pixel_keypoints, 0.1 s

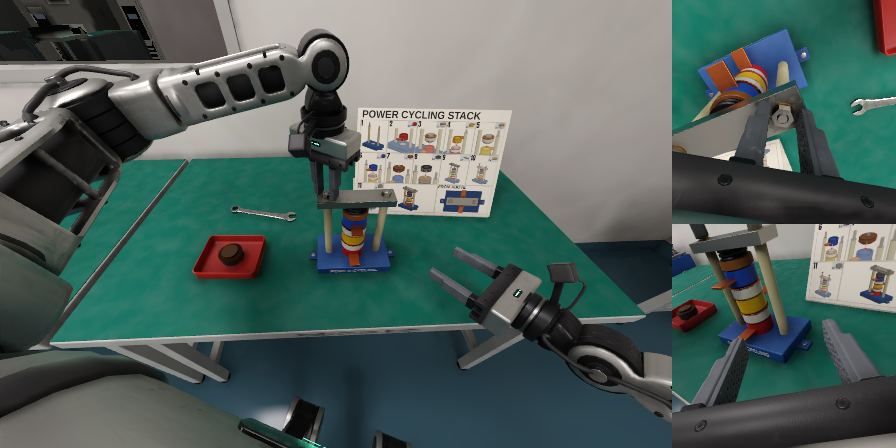R 214 77 425, -60 -44 66, 79 -44 42, 68. L -19 -66 441, 0 69 72, -83 -40 38, 25. Base. Head 17 46. Camera 488, 0 -70 -72

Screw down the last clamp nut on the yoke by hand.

R683624500 L488358500478448484501449516 B500500500 E499499
